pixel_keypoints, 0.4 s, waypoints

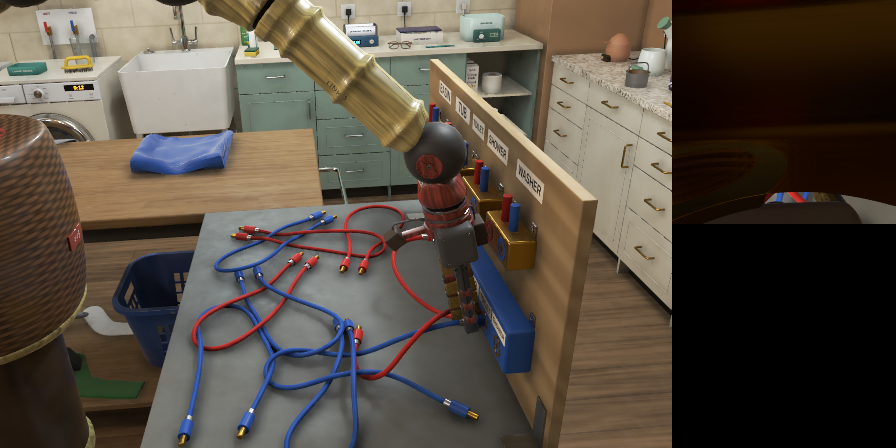R 202 141 951, 26 85 47, 7 47 -88, 16. Base. Camera 664, -4 -90 -44

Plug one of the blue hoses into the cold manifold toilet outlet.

R625551479635627490638642507 B500500500
